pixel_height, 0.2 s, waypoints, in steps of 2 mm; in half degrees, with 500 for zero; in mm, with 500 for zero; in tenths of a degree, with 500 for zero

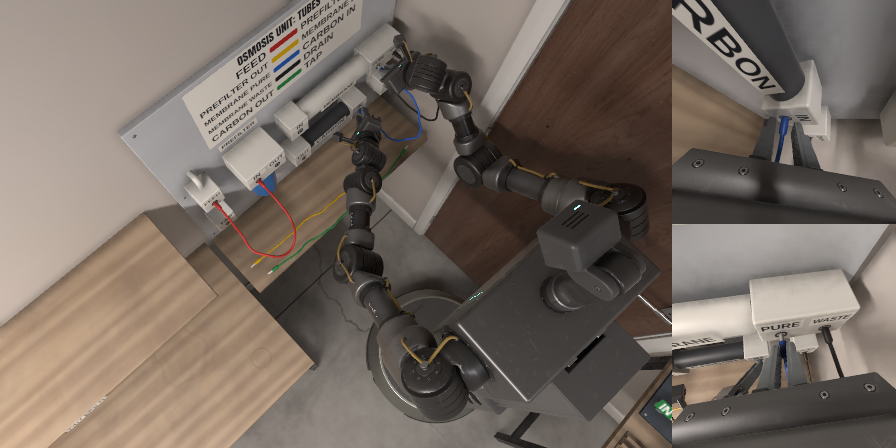R 142 1101 795, -38 73 57, 71 -17 68, 9. L 87 1266 757, -5 43 90, 42 -81 41, 22. Base. Camera 2321, 1 95 31, 100 -1 0

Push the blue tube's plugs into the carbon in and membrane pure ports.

R383069609501500501491 L361114527500500500500 B500500500
